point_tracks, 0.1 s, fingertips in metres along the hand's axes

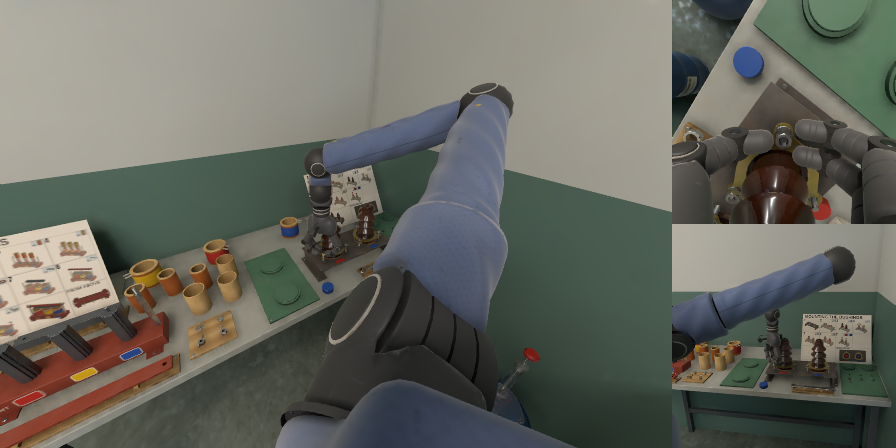R -51 115 864, 0 85 53, -91 -21 34, 20, tips 0 -22 159, 15 20 160, -15 20 160. Base. Head -68 32. Camera 641, 0 -85 -53
0: (320.9, 226.5, 0.801)
1: (326.6, 254.1, 0.857)
2: (317.3, 251.4, 0.871)
3 thumb: (0.000, -0.022, 0.159)
4 index: (0.015, 0.020, 0.160)
5 middle: (-0.015, 0.020, 0.160)
base: (0.000, 0.000, 0.000)
head: (-1.182, 0.557)

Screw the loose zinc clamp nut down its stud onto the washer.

0: (319.9, 225.5, 0.808)
1: (326.2, 252.1, 0.868)
2: (317.0, 249.4, 0.882)
head: (-1.180, 0.558)
